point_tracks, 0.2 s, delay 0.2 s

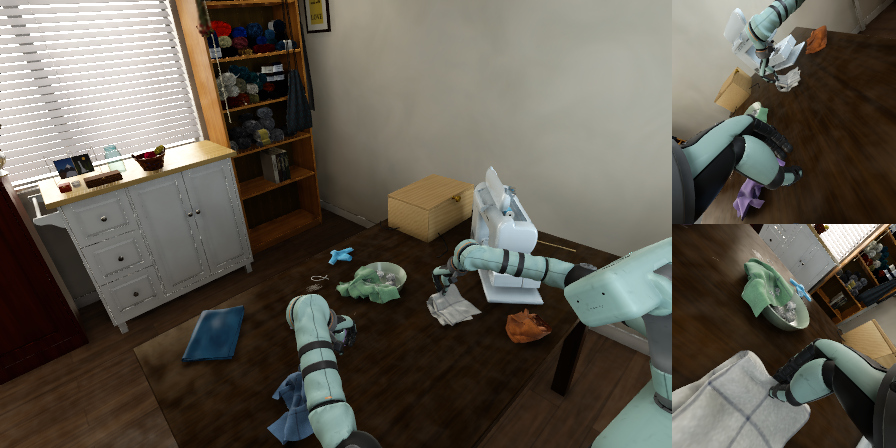R 347 221 1220, 11 89 44, -56 -31 77, 0, tips 11 30 105, 18 42 105, 3 43 106. L 23 305 922, 8 88 47, -60 42 -68, 20, tips 13 -23 104, 17 -56 105, 3 -55 105. Base. Camera 845, -8 -88 -47
0: (440.6, 259.1, 1.168)
1: (442.5, 291.3, 1.213)
2: (437.8, 288.6, 1.228)
3: (0.011, 0.030, 0.105)
4: (0.018, 0.042, 0.105)
5: (0.003, 0.043, 0.106)
10: (340.8, 308.5, 0.866)
11: (339.4, 350.9, 0.908)
12: (348.9, 340.4, 0.936)
13: (0.013, -0.023, 0.104)
14: (0.017, -0.056, 0.105)
15: (0.003, -0.055, 0.105)
base: (0.000, 0.000, 0.000)

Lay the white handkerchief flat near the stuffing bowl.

0: (432.3, 260.7, 1.202)
1: (436.2, 292.7, 1.241)
2: (431.7, 290.4, 1.257)
3: (0.014, 0.043, 0.101)
4: (0.017, 0.034, 0.102)
5: (0.004, 0.039, 0.103)
10: (340.7, 308.5, 0.866)
11: (339.3, 350.9, 0.908)
12: (348.8, 340.5, 0.936)
15: (0.003, -0.056, 0.105)
